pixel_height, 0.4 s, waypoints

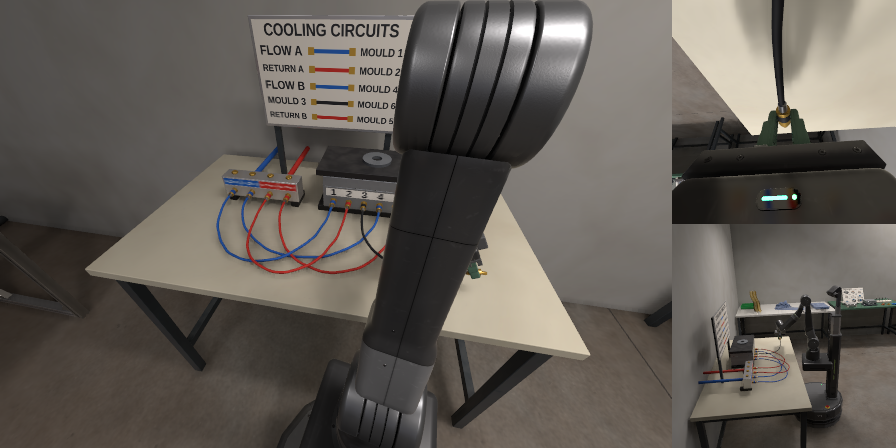R 339 491 411, 50 86 -9, 17 1 99, 17. Base. Camera 571, 0 64 77, 100 0 0

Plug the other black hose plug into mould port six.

R453247094500448500483 B500500500
